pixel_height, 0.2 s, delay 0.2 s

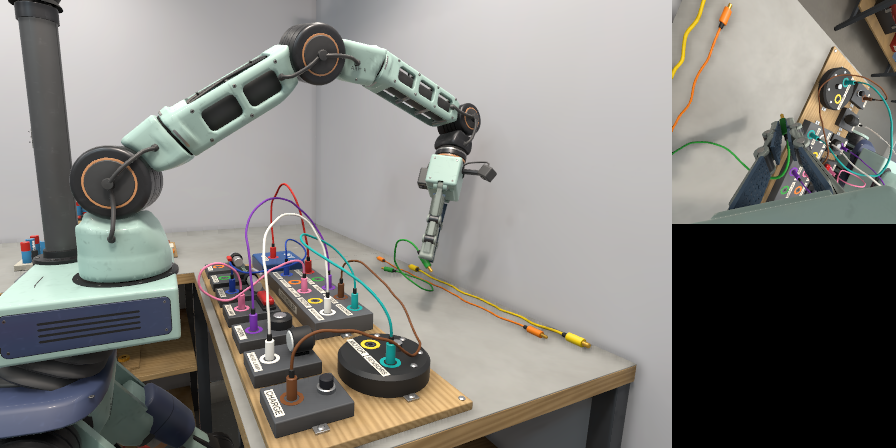R 182 181 750, -26 90 -36, -32 -43 -84, 11. Base. Camera 309, 0 17 99, 100 -1 0

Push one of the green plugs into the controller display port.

R376234144536473550489
